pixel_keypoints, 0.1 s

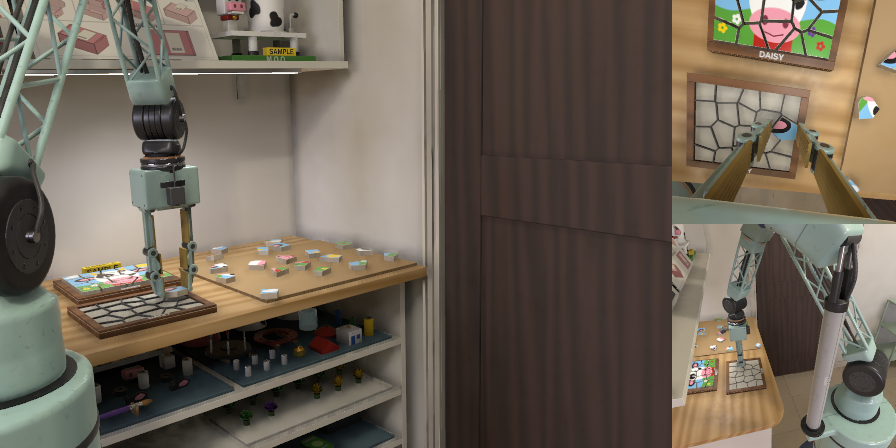R -343 121 1454, 3 98 19, 79 -14 59, 48. Base. Camera 425, -3 -98 -18

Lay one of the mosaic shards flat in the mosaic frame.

R332501500324588502350581498
